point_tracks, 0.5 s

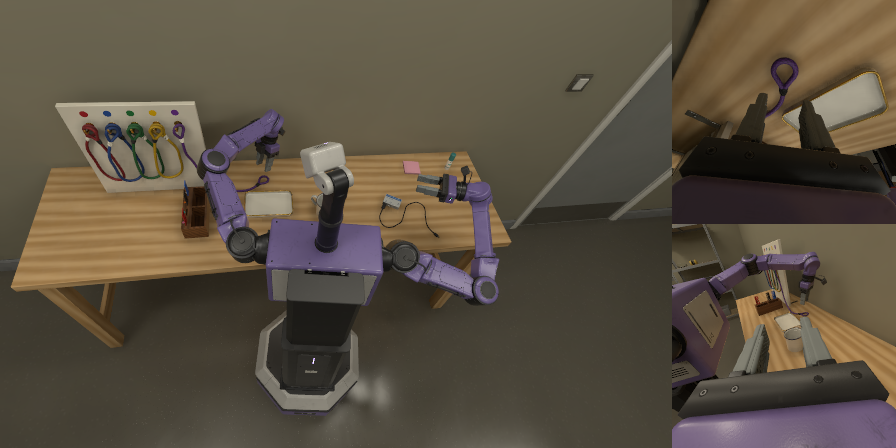R 301 -144 1340, -98 -20 8, 21 -79 58, 42. L -304 -249 1585, -28 70 66, 73 60 -33, 43. Base. Camera 1283, 11 -57 -82
0: (453.3, 189.0, 1.330)
1: (418.9, 188.8, 1.322)
2: (420.3, 176.2, 1.358)
10: (267.4, 139.9, 1.506)
11: (267.7, 168.1, 1.574)
12: (257.9, 159.9, 1.595)
base: (0.000, 0.000, 0.000)

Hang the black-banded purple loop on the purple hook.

10: (260.7, 152.2, 1.520)
11: (260.8, 178.4, 1.593)
12: (252.9, 172.7, 1.606)
